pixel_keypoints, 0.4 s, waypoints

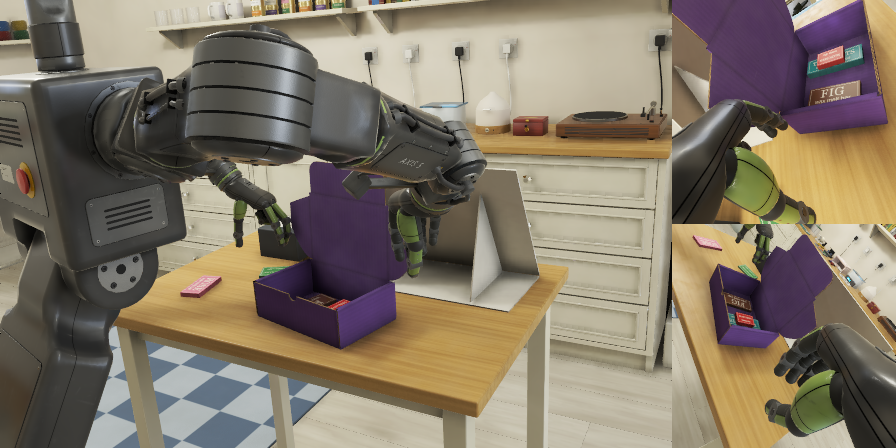R 100 49 887, 5 87 49, -19 -47 86, 26, tips 15 26 124, 21 67 126, 3 67 125, -12 68 121, -28 70 110. L -161 35 1371, 13 97 22, -94 5 33, 88, tips 15 5 125, 24 -98 126, 6 -98 125, -10 -40 66, -21 -39 59. Base. Camera 1335, -8 -95 -29

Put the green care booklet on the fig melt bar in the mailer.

R571435500t500501500i501500500m500500500 L428452557410532553459525568t500507499i500494499m500493500r500500500l500500500 B500500500
